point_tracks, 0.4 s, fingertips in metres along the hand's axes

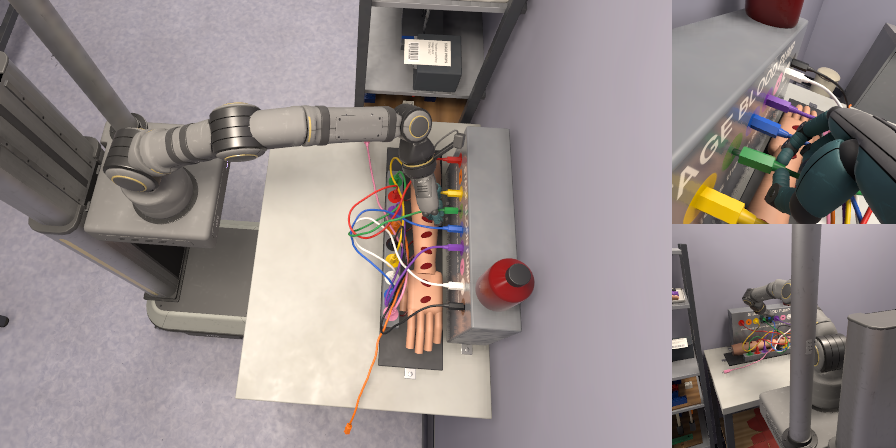R 220 -26 997, 47 32 82, -16 95 -28, 0, tips 12 32 90, 17 46 92, 6 38 53. Base. Camera 1901, -1 -35 -94
0: (421.3, 189.0, 0.899)
1: (440.3, 206.3, 1.000)
2: (439.4, 215.3, 0.994)
3 thumb: (0.012, 0.032, 0.090)
4 index: (0.017, 0.046, 0.092)
5 middle: (0.006, 0.038, 0.053)
base: (0.000, 0.000, 0.000)

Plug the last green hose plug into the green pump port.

0: (424.4, 188.0, 0.900)
1: (443.2, 205.3, 1.001)
2: (442.3, 214.2, 0.995)
3 thumb: (0.018, 0.053, 0.075)
4 index: (0.020, 0.026, 0.076)
5 middle: (0.006, 0.038, 0.054)
